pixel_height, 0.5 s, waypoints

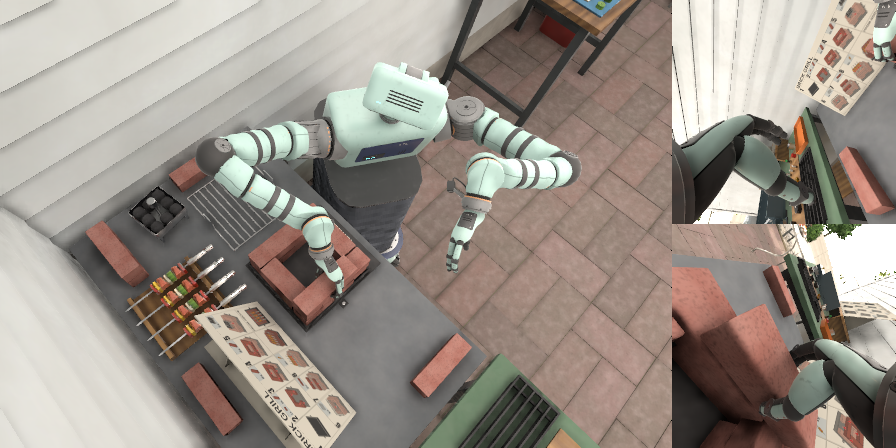R 39 1162 355, -24 94 -23, 69 0 -72, 51, tips 12 9 104, 20 72 105, 6 72 106. L 344 945 362, 17 86 -49, 57 32 76, 72, tips 13 3 105, 20 -82 105, 6 -82 105. Base. Camera 1295, 5 91 42, 100 -6 0

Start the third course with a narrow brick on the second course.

R325284136500500500504t500498500i500503500m500503500 L458261340502494504499t500500500i500500500m500500500 B500500500
